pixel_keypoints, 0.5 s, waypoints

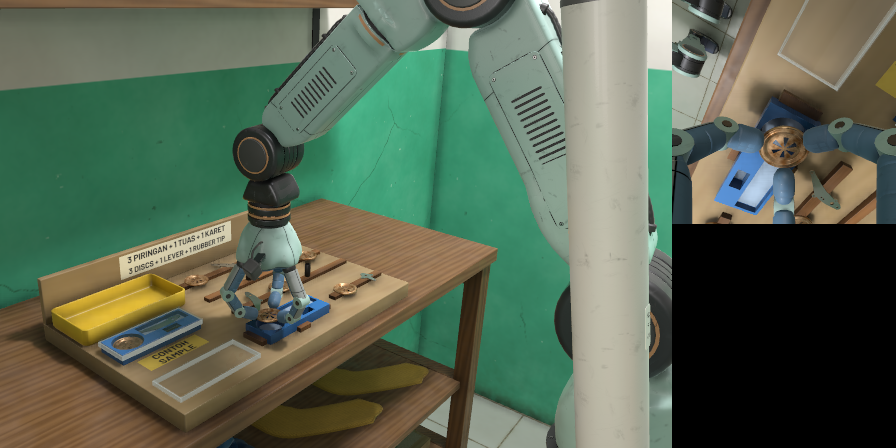R -98 135 946, -3 93 35, -78 -25 58, 34, tips 0 -26 132, 22 12 133, -21 12 133. Base. Camera 515, 3 -94 -35

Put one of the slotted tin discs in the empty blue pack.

R433529502442646506423633497t500505497i492496496m507496496 B500500500
